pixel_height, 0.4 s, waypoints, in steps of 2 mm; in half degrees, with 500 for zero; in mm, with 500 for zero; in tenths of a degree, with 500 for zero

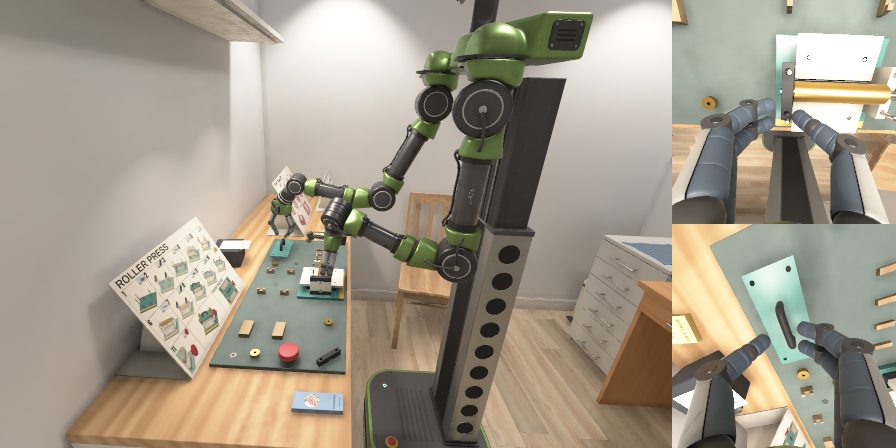R -215 562 1291, 0 100 -1, 96 0 -28, 30, tips 0 -24 145, 12 23 146, -12 23 147. L -10 539 943, -14 99 0, 10 1 100, 18, tips 0 18 145, 12 -18 147, -12 -18 146. Base. Camera 1510, 1 37 93, 100 -3 0

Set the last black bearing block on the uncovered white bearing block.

R281232474500500500501t500501500i500500500m500500500 L327272494488576542567t500535500i500466500m500466500 B500500500
